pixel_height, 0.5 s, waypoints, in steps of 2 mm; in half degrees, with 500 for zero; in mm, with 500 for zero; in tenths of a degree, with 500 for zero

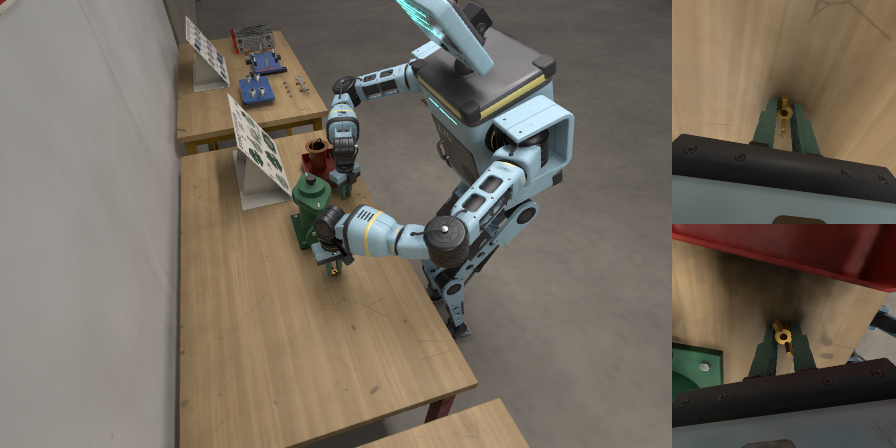R -7 910 1102, 0 100 0, 74 0 67, 18. L -48 910 740, 1 100 0, -94 0 -33, 18. Base. Camera 1703, -3 69 72, 100 5 0

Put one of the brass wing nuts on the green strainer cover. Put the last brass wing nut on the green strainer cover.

R344187414500496500482 L332262414500500500482 B500500500
